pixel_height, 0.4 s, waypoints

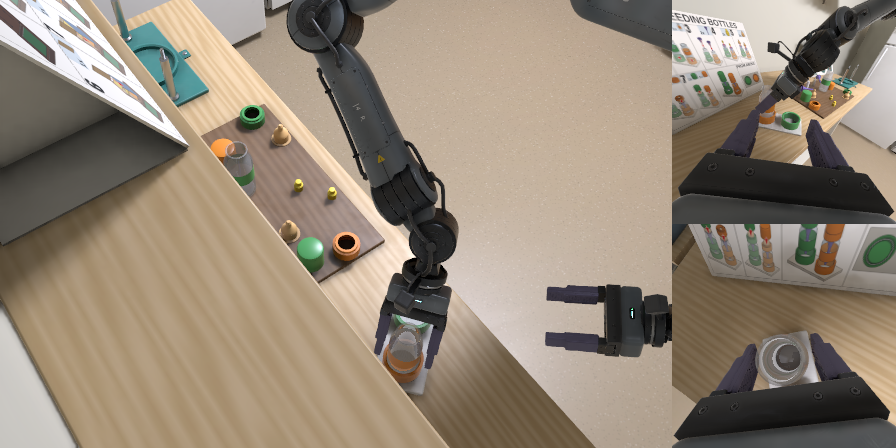R 122 1117 480, -17 82 -55, -96 0 29, 72. L 340 1016 494, -96 21 17, 18 0 98, 66. Base. Camera 1197, 1 84 54, 100 -1 0

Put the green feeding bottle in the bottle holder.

R409315136 L553315181 B500500500
